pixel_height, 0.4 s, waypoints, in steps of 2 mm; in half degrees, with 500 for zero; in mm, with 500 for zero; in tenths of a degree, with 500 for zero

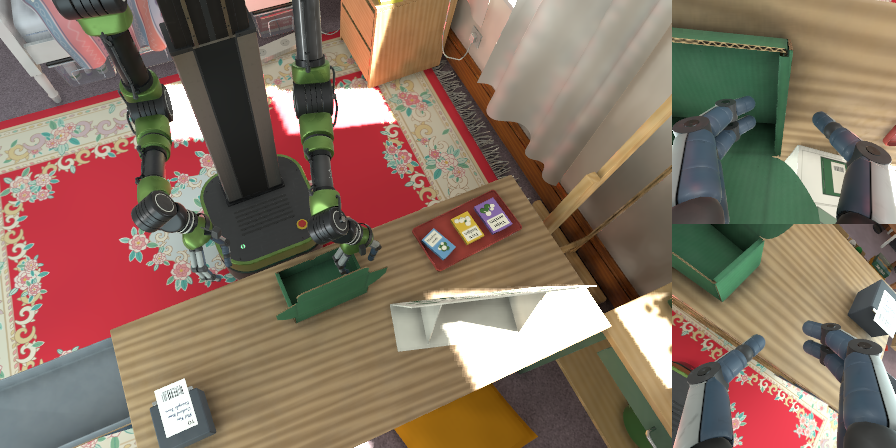R -279 1192 427, 39 73 -56, -44 -39 -81, 40, tips 0 -29 146, 12 28 147, -12 28 147. L 76 1272 477, 7 98 -16, 92 0 40, 62, tips 0 40 145, 12 -39 147, -12 -38 147. Base. Camera 2198, 1 91 42, 100 -1 0

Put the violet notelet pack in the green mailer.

R219268503500500500501t500501500i500500500m500500500 L386240478504501502513t500507500i500493500m500493500 B500500500
